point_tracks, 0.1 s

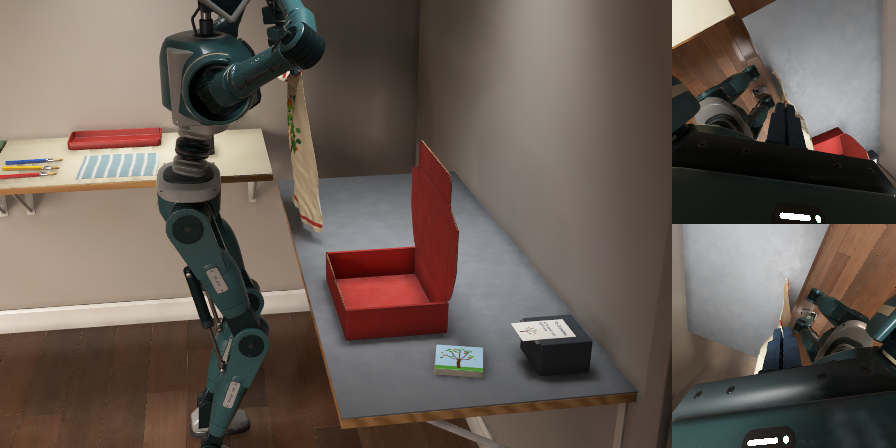R -106 -402 2359, 14 91 39, -73 36 -58, 2. L -137 -510 2612, 15 91 38, 88 6 -48, 2. Base. Camera 996, -1 -93 -38
0: (286.9, 22.7, 2.312)
1: (297.5, 67.5, 2.365)
2: (291.2, 69.7, 2.352)
10: (280.4, 4.4, 2.566)
11: (290.6, 46.1, 2.606)
12: (284.2, 46.3, 2.617)
base: (0.000, 0.000, 0.000)

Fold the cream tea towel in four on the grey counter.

0: (296.7, 30.0, 2.321)
1: (308.2, 74.2, 2.374)
2: (302.5, 76.5, 2.362)
10: (289.2, 11.2, 2.578)
11: (300.0, 52.3, 2.620)
12: (294.1, 52.7, 2.629)
